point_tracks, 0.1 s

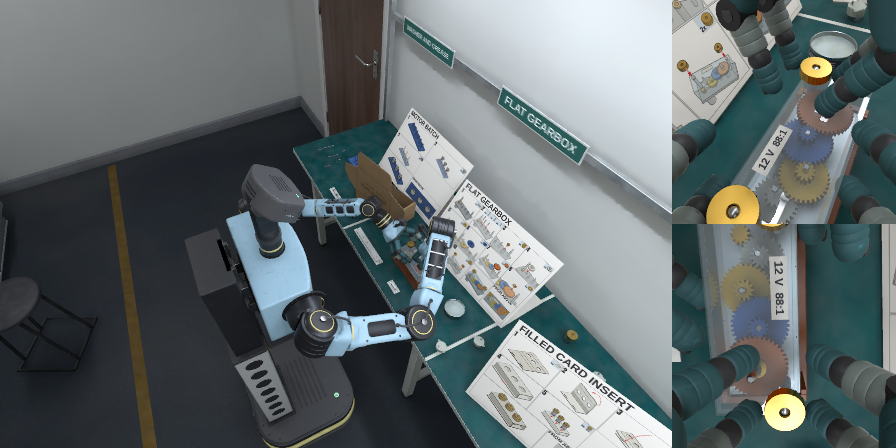R 316 135 1387, -1 55 84, 92 -33 22, 25, tips 19 -21 131, 19 20 131, -19 21 131, -19 -21 131. L 275 100 1433, 68 73 4, -63 62 -48, 75, tips 19 45 131, 19 -46 131, -19 -40 132, -19 40 132. Base. Camera 1259, -4 -64 -76
0: (433.4, 244.4, 1.287)
1: (420.4, 264.0, 1.382)
2: (431.6, 259.5, 1.392)
3: (0.019, -0.021, 0.131)
4: (0.019, 0.020, 0.131)
5: (-0.019, 0.021, 0.131)
6: (-0.019, -0.021, 0.131)
10: (389.0, 226.4, 1.428)
11: (404.5, 259.5, 1.410)
12: (418.7, 242.4, 1.455)
13: (0.019, 0.045, 0.131)
14: (0.019, -0.046, 0.131)
15: (-0.019, -0.040, 0.132)
16: (-0.019, 0.040, 0.132)
base: (0.000, 0.000, 0.000)

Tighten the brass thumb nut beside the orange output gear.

0: (433.0, 244.2, 1.286)
1: (421.2, 268.2, 1.370)
2: (426.2, 258.4, 1.395)
4: (0.019, 0.021, 0.131)
5: (-0.019, 0.022, 0.132)
10: (388.6, 226.7, 1.428)
11: (404.4, 259.7, 1.410)
12: (418.3, 242.4, 1.456)
13: (0.019, 0.046, 0.131)
15: (-0.019, -0.026, 0.131)
16: (-0.019, 0.025, 0.131)
